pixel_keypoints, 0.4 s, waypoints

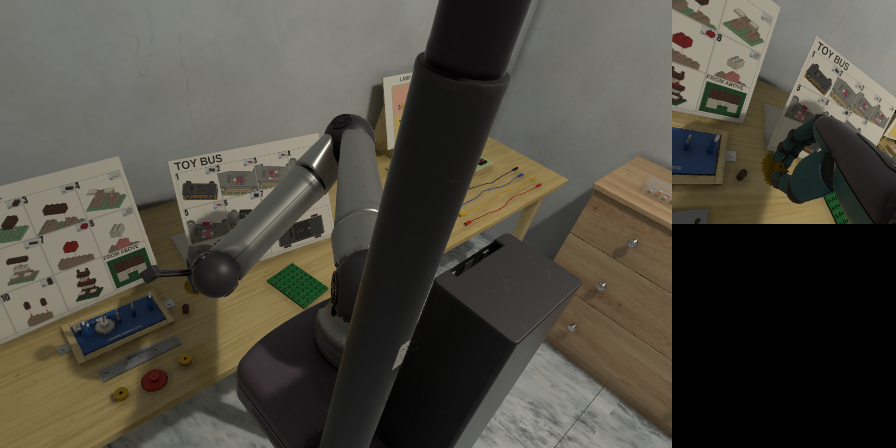R -297 122 973, -29 62 73, -21 -79 58, 9, tips 14 34 124, 23 57 125, 7 58 125, -10 43 56, -22 42 51. Base. Camera 1621, 14 -78 -61

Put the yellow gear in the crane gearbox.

R297535480304602474301591469t503515495i499492497m499494497r500499500l501500500 B500500500
